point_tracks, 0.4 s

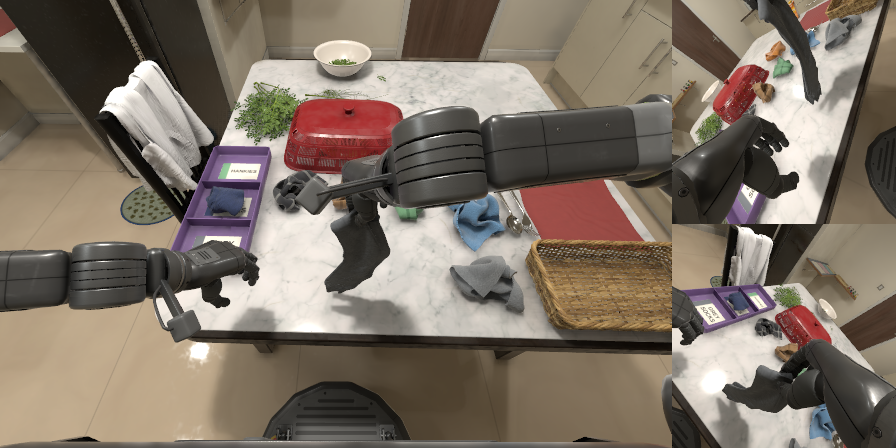R 35 -9 455, 0 60 80, -32 -76 57, 0, tips 15 43 122, 18 59 126, 4 56 125, -12 51 122, -28 53 109. L -179 119 535, 0 60 80, -64 61 -46, 40, tips 15 -19 124, 21 -74 125, 4 -74 125, -13 -75 121, -28 -77 110. Base. Head 0 52. Camera 646, 0 -60 -80
0: (364.1, 156.1, 0.359)
1: (360.2, 221.9, 0.449)
2: (355.4, 212.1, 0.461)
3: (0.015, 0.043, 0.122)
4: (0.018, 0.059, 0.126)
5: (0.004, 0.056, 0.125)
6: (-0.012, 0.051, 0.122)
7: (-0.028, 0.053, 0.109)
10: (214.8, 254.3, 0.439)
11: (222.9, 300.8, 0.521)
12: (249.3, 277.0, 0.549)
13: (0.015, -0.019, 0.124)
14: (0.021, -0.074, 0.125)
15: (0.004, -0.074, 0.125)
16: (-0.013, -0.075, 0.121)
17: (-0.028, -0.077, 0.110)
base: (0.000, 0.000, 0.000)
head: (0.001, 0.906)

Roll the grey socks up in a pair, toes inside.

0: (370.8, 153.1, 0.340)
1: (365.2, 222.4, 0.431)
2: (360.6, 212.2, 0.442)
3: (0.019, 0.068, 0.110)
4: (0.019, 0.040, 0.118)
5: (0.004, 0.048, 0.121)
10: (214.6, 254.5, 0.439)
11: (222.9, 300.8, 0.521)
12: (249.0, 277.2, 0.549)
14: (0.021, -0.075, 0.125)
head: (-0.001, 0.904)
